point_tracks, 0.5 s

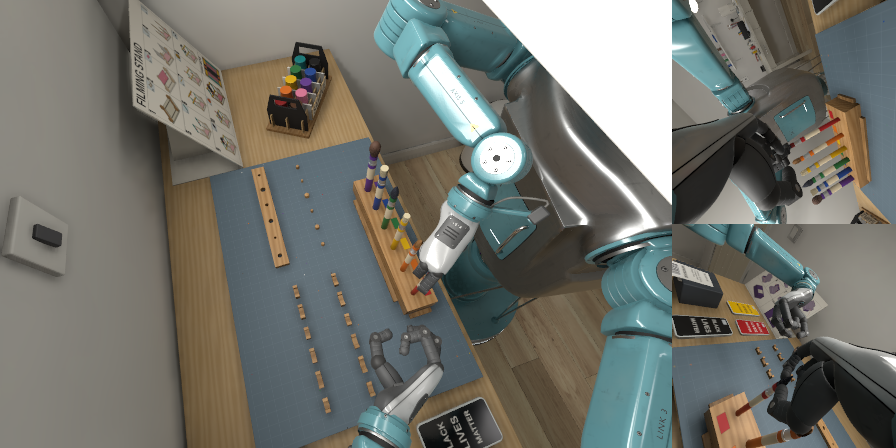R 161 86 551, -4 51 86, -67 62 -40, 3, tips 19 34 103, 21 59 106, 7 45 63. L 96 158 495, -17 -70 70, -98 15 -8, 12, tips 17 -28 107, 18 -66 107, 6 -43 74. Base. Camera 717, 0 -45 -89
0: (451.5, 240.5, 0.448)
1: (430.6, 267.9, 0.556)
2: (423.4, 277.0, 0.547)
3: (0.019, 0.034, 0.103)
4: (0.021, 0.059, 0.106)
5: (0.007, 0.045, 0.063)
10: (424.4, 408.5, 0.412)
11: (386.7, 325.7, 0.494)
12: (406.2, 322.0, 0.496)
13: (0.017, -0.028, 0.107)
14: (0.018, -0.066, 0.107)
15: (0.006, -0.043, 0.074)
base: (0.000, 0.000, 0.000)

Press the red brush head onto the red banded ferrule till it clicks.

0: (460.0, 229.1, 0.418)
1: (437.5, 258.8, 0.527)
2: (427.0, 271.8, 0.514)
3: (0.018, 0.027, 0.106)
4: (0.018, 0.067, 0.108)
5: (0.007, 0.043, 0.072)
10: (424.2, 408.4, 0.412)
11: (386.7, 325.7, 0.494)
12: (406.0, 322.1, 0.497)
13: (0.017, -0.028, 0.106)
15: (0.006, -0.043, 0.075)
